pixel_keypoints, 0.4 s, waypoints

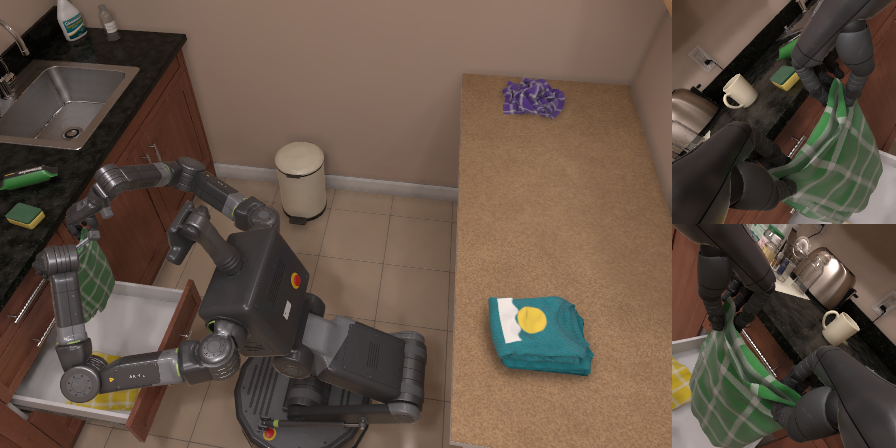R -741 37 1541, -12 69 72, -95 13 -28, 0, tips 17 42 123, 21 56 126, 4 56 125, -12 53 120, -27 52 109. L -763 133 1460, -10 57 82, 80 54 -28, 0, tips 14 -40 125, 23 -55 127, 4 -57 126, -13 -48 122, -28 -49 110. Base. Camera 2130, -3 -65 -76

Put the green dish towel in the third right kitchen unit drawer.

R247485516261526515253528515t501515494i499486494m500495498r500500500l500500500 L222545516237580516234575515t503475489i497514494m501508497r500500500 B500500500
